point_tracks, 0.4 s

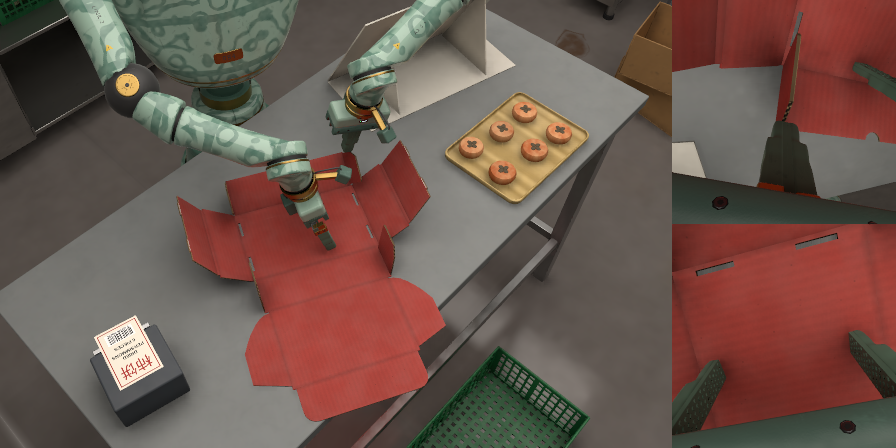R -31 -6 1358, 27 49 83, 31 77 -56, 110. L 24 -160 1374, -19 50 84, -93 18 -32, 0. Base. Camera 1113, 0 -59 -81
0: (301.3, 187.6, 1.259)
1: (310.3, 195.7, 1.395)
2: (329.5, 245.3, 1.322)
10: (360.0, 105.5, 1.273)
11: (342.1, 144.6, 1.371)
12: (351.2, 143.2, 1.378)
base: (0.000, 0.000, 0.000)

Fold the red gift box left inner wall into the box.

0: (301.4, 190.9, 1.267)
1: (310.1, 198.2, 1.403)
2: (329.2, 248.1, 1.331)
10: (370.2, 128.7, 1.242)
11: (351.3, 167.3, 1.339)
12: (360.6, 165.7, 1.346)
